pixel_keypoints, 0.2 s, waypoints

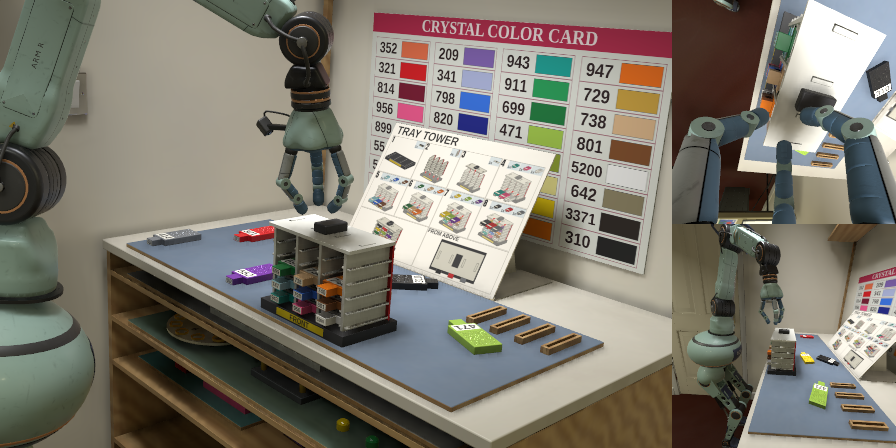R -29 -34 1300, 5 94 33, 87 -20 44, 37, tips 0 -26 146, 23 14 147, -23 13 146. Base. Camera 527, 5 -96 -26

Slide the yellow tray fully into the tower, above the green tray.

R488349545472460547508454539t500501500i500500500m500500500
